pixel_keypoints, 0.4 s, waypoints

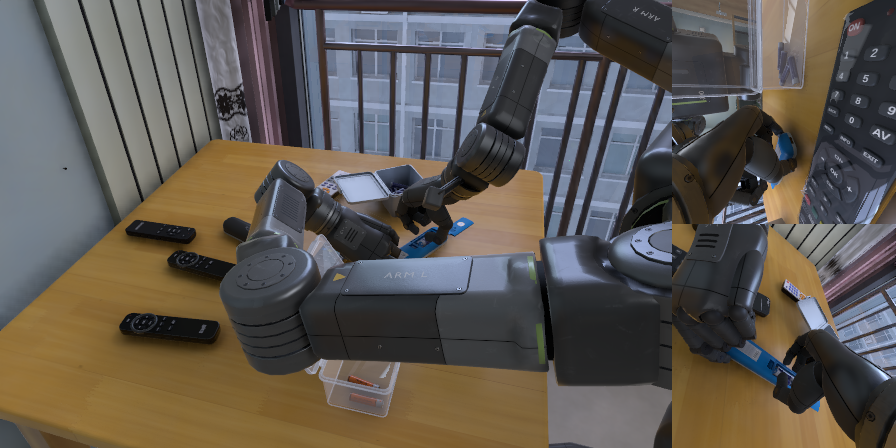R 150 24 893, 10 78 61, -68 -39 61, 5, tips 18 33 106, 18 62 108, 6 43 74, -10 40 66, -21 39 60. L 86 74 860, 52 35 78, -66 -41 63, 20, tips 14 -23 124, 14 -71 125, 7 -45 62, -10 -43 56, -22 -42 51. Base. Camera 573, -5 -82 -58

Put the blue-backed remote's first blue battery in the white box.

R586446511t500500500i500500500m500500500r500500500l500500499 L514534502544564497555575507t509459482i508539483m500500500r499500501l500500500 B500500500
